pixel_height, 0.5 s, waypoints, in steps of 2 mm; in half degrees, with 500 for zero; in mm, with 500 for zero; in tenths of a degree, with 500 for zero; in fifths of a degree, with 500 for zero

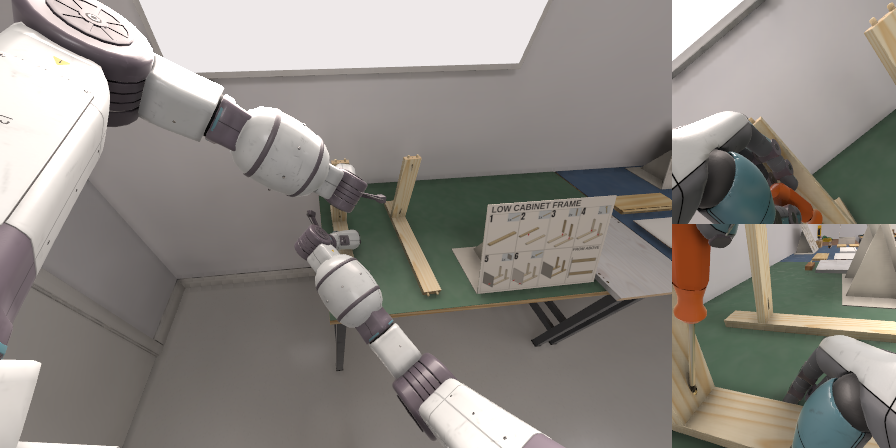R 29 718 599, -7 84 54, 99 1 12, 34, tips 22 20 153, 21 94 155, 9 56 79. L 21 515 645, -9 92 38, 1 38 -92, 11, tips 24 -42 152, 35 -77 154, 9 -69 153. Base. Head 2 46. Camera 1538, 0 72 70, 100 0 0

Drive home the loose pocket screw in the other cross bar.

R343241410500500500485t503529494i505471494m500500500 L340193510497542514489t496476491i496520492m500507497 B500500500
